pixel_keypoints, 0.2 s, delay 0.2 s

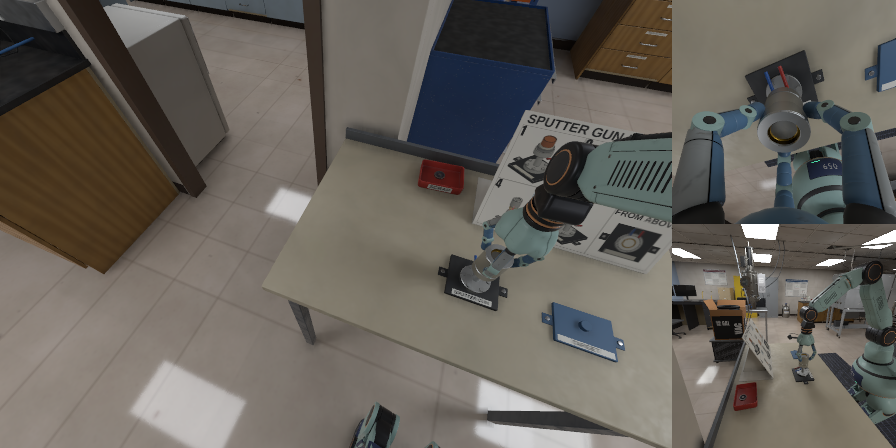R 336 73 571, 0 56 83, 29 79 -54, 50, tips 0 -33 146, 28 16 146, -28 17 146. Base. Camera 638, 0 -56 -83

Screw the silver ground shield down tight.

R692504500641530500675573499t500492500i508504500m493504500 B500500500
